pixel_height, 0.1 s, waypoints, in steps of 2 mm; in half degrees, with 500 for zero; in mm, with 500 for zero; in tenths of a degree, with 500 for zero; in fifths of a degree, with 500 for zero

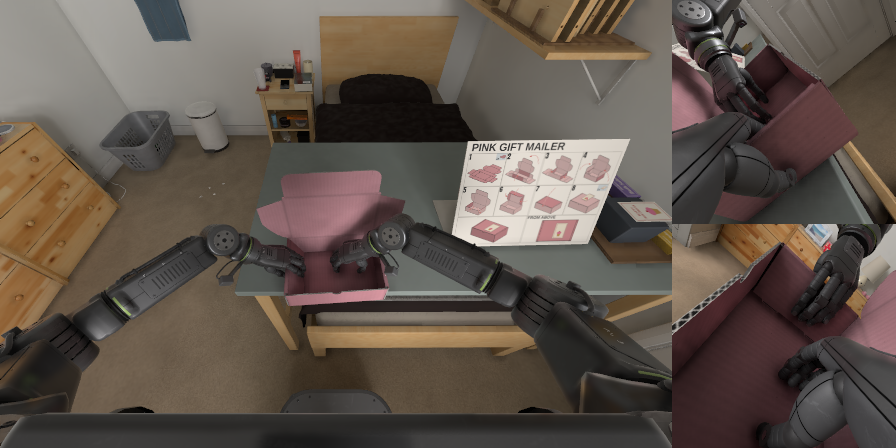R 37 623 328, -1 100 0, -100 -1 10, 47, tips 13 12 103, 18 72 105, 4 72 105, -10 74 102, -23 75 92. L -136 610 304, 11 99 1, -99 11 -9, 31, tips 13 -42 103, 18 -85 105, 4 -86 106, -11 -87 103, -23 -88 85. Base. Head 0 52. Camera 1437, 0 79 62, 100 0 0

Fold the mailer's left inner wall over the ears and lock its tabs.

R349270402499500500505t500496501i500500501m500501501r500500500l500501500 L283274414500499500497t500499499i500502500m500502500r500500500l500500500 B500501500 E501499
